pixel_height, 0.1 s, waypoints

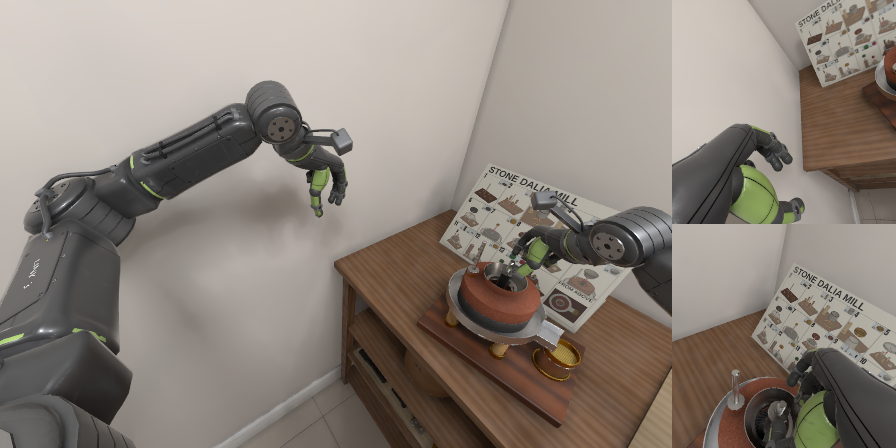R 362 398 413, -33 93 19, 52 1 86, 26, tips 16 19 107, 17 76 109, 6 43 75, -10 41 65, -22 39 59. L -18 294 477, -1 100 0, -55 -1 -84, 40, tips 15 -19 125, 24 -74 125, 6 -74 125, -10 -40 66, -22 -39 59. Base. Head 28 36. Camera 621, 0 58 81, 100 0 0

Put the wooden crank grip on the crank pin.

R511262223500500500532t502480517i502524516m498527543r500499500l500500500 L326203327500500500501t500500500i500499500m500500500r500500500l500500500 B500500500
